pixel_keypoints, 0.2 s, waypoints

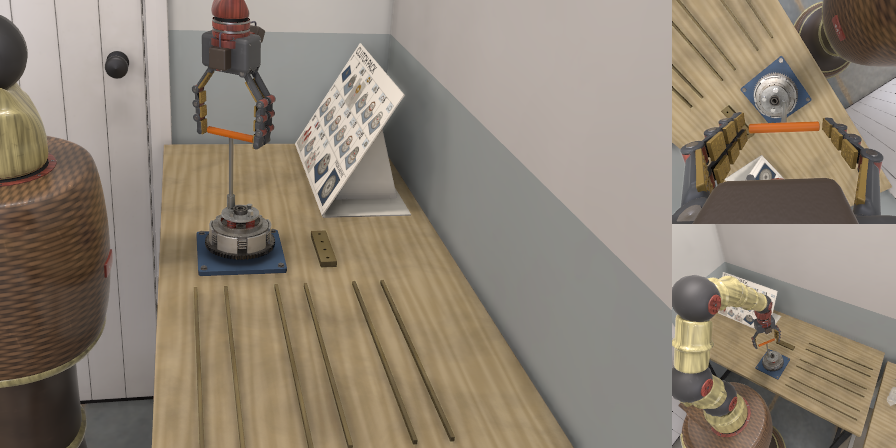R -187 -161 1421, -6 90 44, -91 -22 34, 109. Base. Camera 1544, 6 -90 -44

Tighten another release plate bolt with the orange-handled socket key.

R395266500428375499364354501 B500500500
